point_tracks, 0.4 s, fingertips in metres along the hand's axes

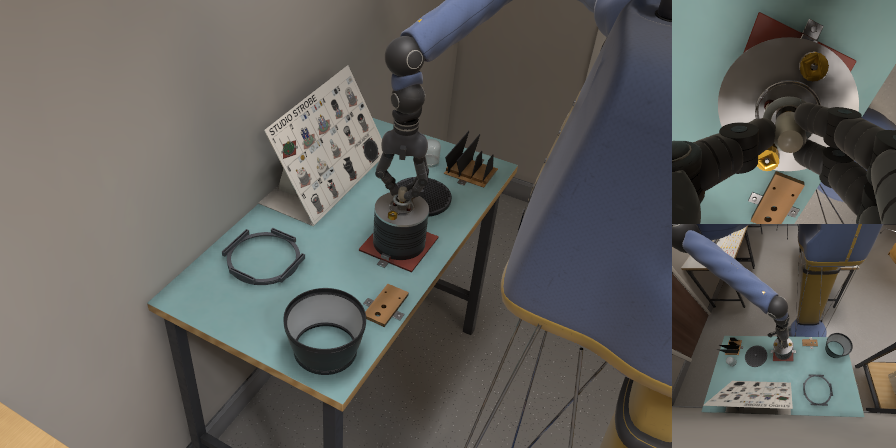R 166 -90 1837, 0 77 64, 98 12 -14, 12, tips 0 -17 177, 15 17 178, -15 18 178. Base. Camera 2070, 0 -76 -65
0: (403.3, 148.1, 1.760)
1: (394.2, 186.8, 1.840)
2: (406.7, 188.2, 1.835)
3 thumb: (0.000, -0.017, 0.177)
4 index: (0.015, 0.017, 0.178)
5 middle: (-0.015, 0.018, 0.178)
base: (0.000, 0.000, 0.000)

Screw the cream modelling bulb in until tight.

0: (403.8, 147.6, 1.761)
1: (398.4, 185.0, 1.845)
2: (403.5, 188.9, 1.833)
3 thumb: (0.000, -0.007, 0.173)
4 index: (0.015, 0.010, 0.176)
5 middle: (-0.015, 0.010, 0.176)
